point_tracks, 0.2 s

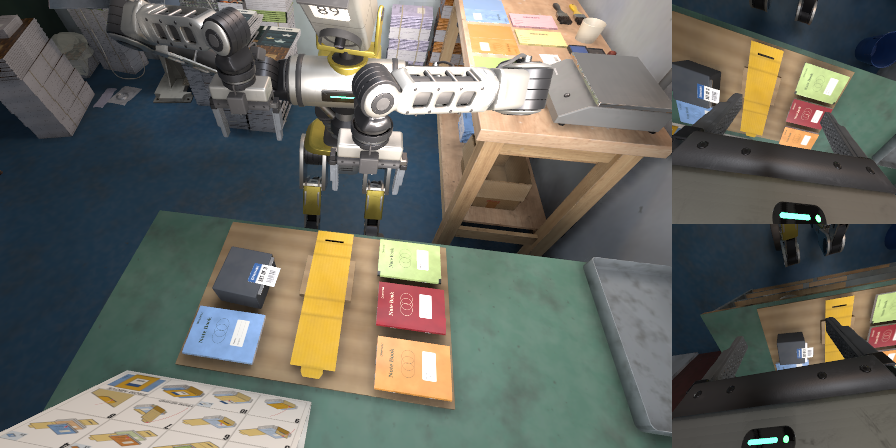R -185 -204 722, 0 58 82, 100 7 -5, 110. L 60 -78 657, 0 58 81, 100 7 -5, 110. Base. Camera 790, 0 -58 -81
0: (238.6, 80.3, 0.624)
1: (222.9, 129.2, 0.725)
2: (280.5, 132.7, 0.719)
10: (369.8, 137.0, 0.559)
11: (396.9, 186.4, 0.654)
12: (332.4, 182.1, 0.660)
base: (0.000, 0.000, 0.000)

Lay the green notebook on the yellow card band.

0: (242.2, 83.7, 0.626)
1: (227.2, 130.7, 0.731)
2: (283.3, 137.0, 0.717)
10: (373.6, 139.3, 0.563)
11: (399.4, 186.5, 0.661)
12: (335.3, 185.8, 0.661)
